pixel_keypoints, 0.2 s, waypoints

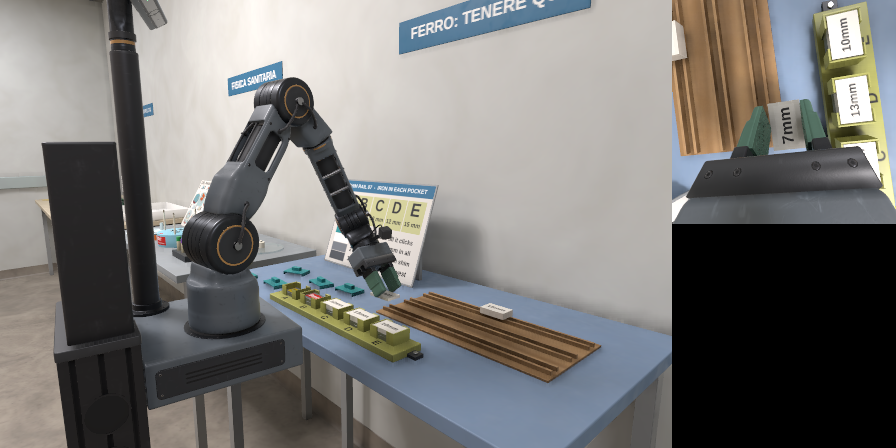R 118 148 1024, 41 83 -37, -78 12 -61, 39. Base. Camera 395, -2 -99 -17

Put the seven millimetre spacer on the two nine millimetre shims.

R505526520533587517518592525
